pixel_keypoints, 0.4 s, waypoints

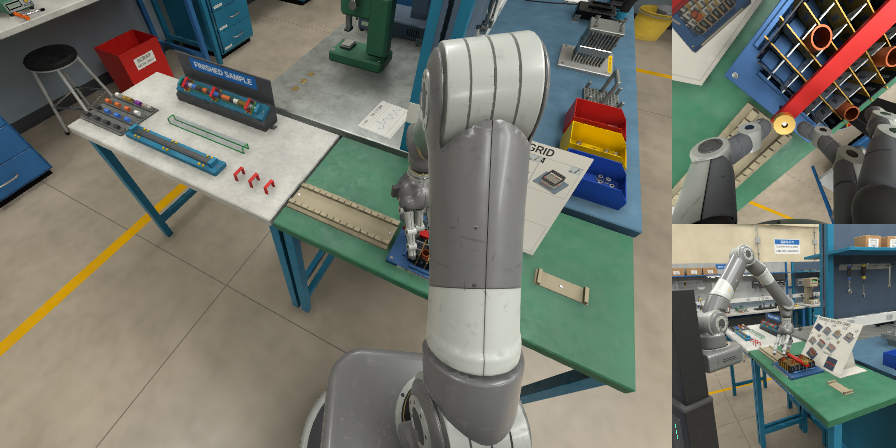R 208 -4 902, 1 66 75, 21 73 -64, 35, tips 0 -30 175, 30 110 168, 0 28 178, -30 110 168. Base. Camera 816, 0 -58 -81

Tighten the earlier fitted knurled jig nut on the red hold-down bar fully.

R582443480570478486579502479t500499500i500514490m500501500r500513490 B500500500
